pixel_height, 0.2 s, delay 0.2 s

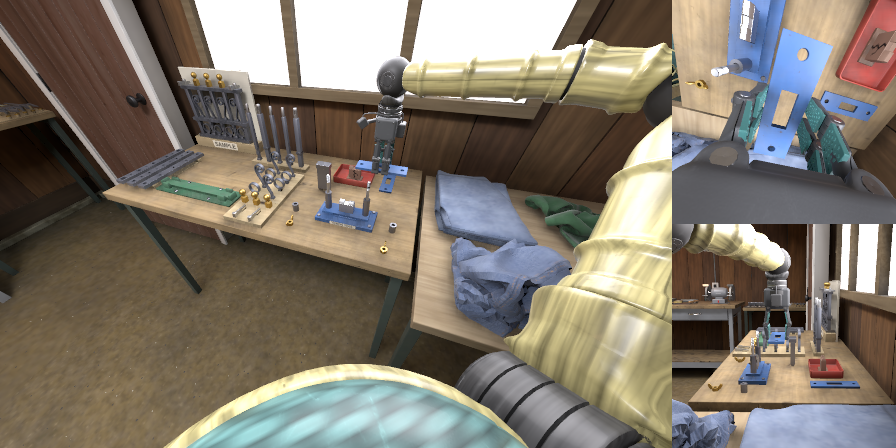R 145 337 649, 0 100 0, 33 0 95, 50. Base. Head -21 42. Camera 512, 0 67 74, 100 0 0

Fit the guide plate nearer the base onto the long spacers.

R355164195500500500486 B500500500
